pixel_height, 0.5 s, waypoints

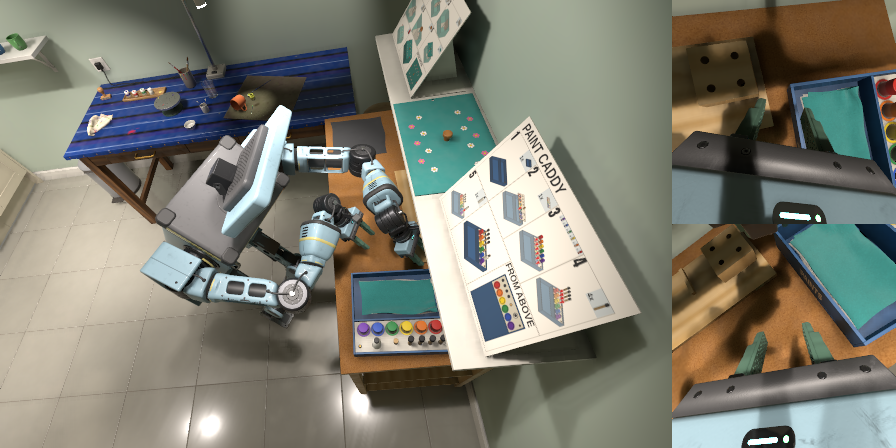R -7 1029 577, 61 76 -23, -36 0 -93, 50. L 171 1031 504, 53 83 -20, -35 0 -94, 50. Base. Camera 1127, -10 84 53, 99 12 0

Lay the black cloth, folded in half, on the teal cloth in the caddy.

R367238097 L421254096 B468556535
